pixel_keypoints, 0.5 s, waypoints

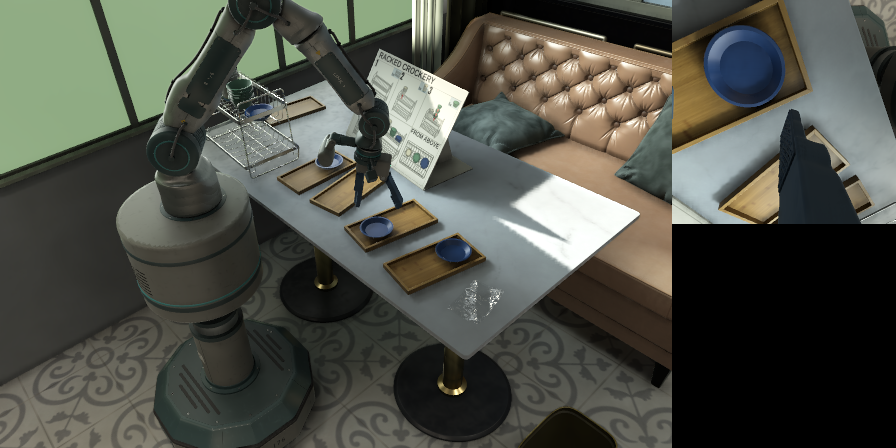R 66 -61 1509, -9 76 64, -98 -19 9, 90. Base. Camera 1717, -7 -78 -62

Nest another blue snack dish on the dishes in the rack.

R531436518545496517505483517 B500500500
